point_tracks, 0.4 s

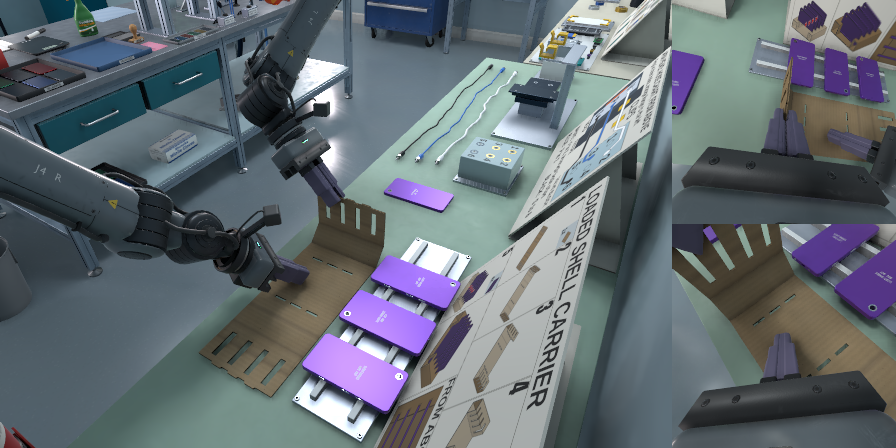R -64 87 800, 66 32 67, 45 54 -71, 0. L -4 -49 835, 59 80 9, -55 49 -68, 6. Base. Camera 586, -3 -78 -62
0: (242.0, 254.0, 0.720)
1: (295.5, 269.9, 0.808)
2: (300.1, 277.1, 0.793)
10: (292.3, 141.4, 0.824)
11: (328.6, 199.1, 0.826)
12: (336.5, 192.7, 0.844)
base: (0.000, 0.000, 0.000)

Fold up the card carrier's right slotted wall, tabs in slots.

0: (240.8, 257.0, 0.725)
1: (293.1, 273.5, 0.813)
2: (297.7, 280.7, 0.799)
10: (278.7, 150.7, 0.799)
11: (324.1, 203.6, 0.818)
12: (330.1, 196.3, 0.828)
